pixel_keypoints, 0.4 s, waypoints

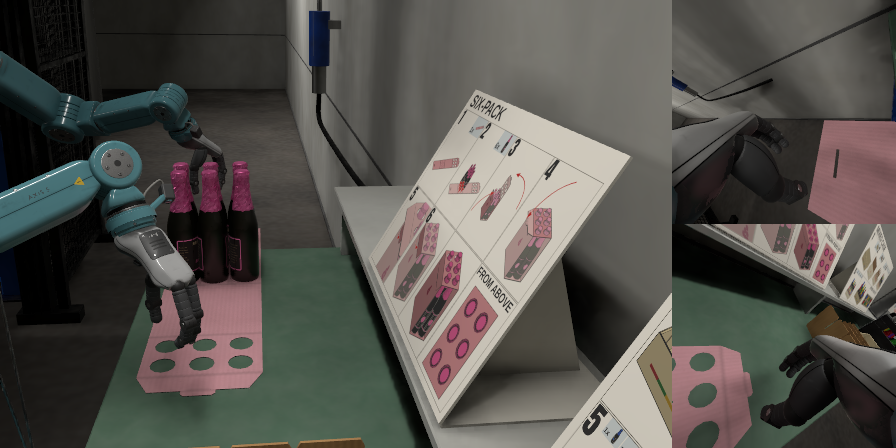R -225 138 897, -7 92 40, 73 32 -61, 56, tips 15 11 124, 21 82 125, 4 82 125. L -304 -89 1545, -6 96 26, -55 18 -82, 56, tips 15 -12 124, 21 -82 126, 4 -82 125. Base. Camera 540, 2 -94 -33

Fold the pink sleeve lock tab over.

R335532499319632499353669496t500500500i500500500m500500500 L371367500t500500500i500500500m500500500
